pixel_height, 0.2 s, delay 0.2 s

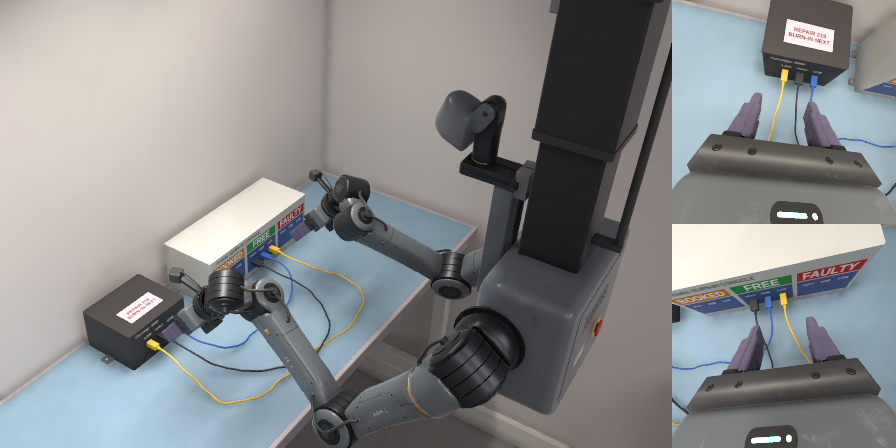R -44 1117 1622, -54 77 35, 55 0 84, 60. L -294 1117 1245, -54 76 36, 55 0 83, 60. Base. Camera 1274, 2 56 83, 100 -3 0

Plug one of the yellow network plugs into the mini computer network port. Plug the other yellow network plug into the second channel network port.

done
